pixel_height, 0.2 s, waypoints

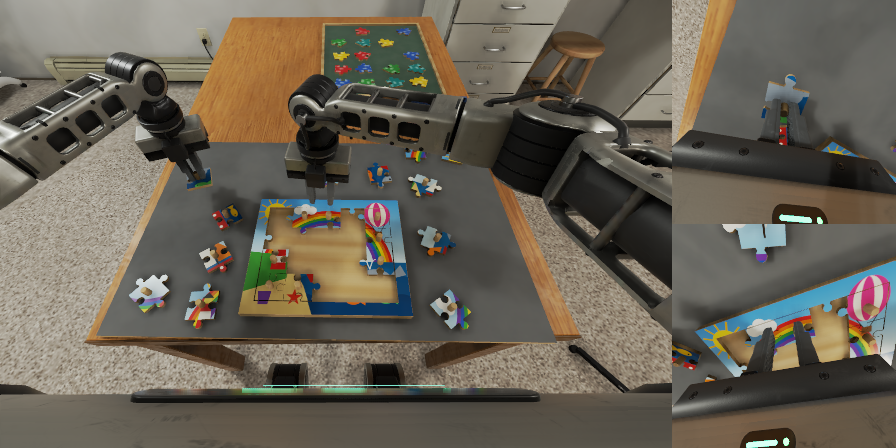R -30 445 352, 0 100 -3, 99 -1 -12, 26. L -304 438 413, -1 100 0, 94 0 34, 10. Base. Head 0 57. Camera 515, 0 84 54, 100 0 0

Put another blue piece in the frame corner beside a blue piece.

R335191070497540501500 L208179078500503499490 B500500500
